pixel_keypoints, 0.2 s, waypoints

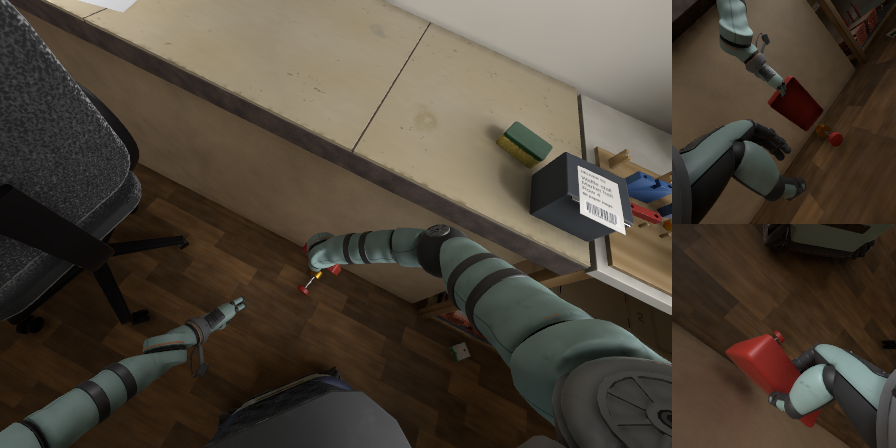R -42 100 825, 18 -27 95, -56 76 32, 2, tips 12 29 103, 16 43 104, 5 43 102. L -283 251 714, -1 27 96, -66 72 -21, 35, tips 12 -15 104, 18 -63 105, 4 -63 105. Base. Head -22 36. Camera 1057, 18 -45 -88

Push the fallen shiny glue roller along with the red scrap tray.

R476570510487545511484549507t502527487i500491497m499489494 L381636500391645499408617501t500500500i500500500m500500500 B500500500 E501500
